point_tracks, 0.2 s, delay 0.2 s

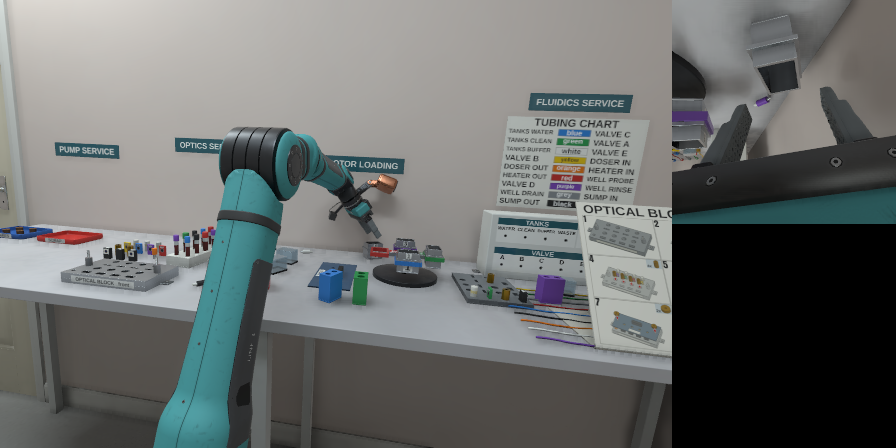R 128 29 1171, 54 78 33, -33 -17 93, 71. Base. Camera 312, 5 -98 -17
0: (353.7, 204.1, 1.132)
1: (377.1, 233.7, 1.129)
2: (366.1, 228.8, 1.213)
base: (0.000, 0.000, 0.000)

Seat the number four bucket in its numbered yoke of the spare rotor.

0: (353.1, 211.7, 1.136)
1: (375.6, 240.9, 1.139)
2: (366.3, 235.9, 1.213)
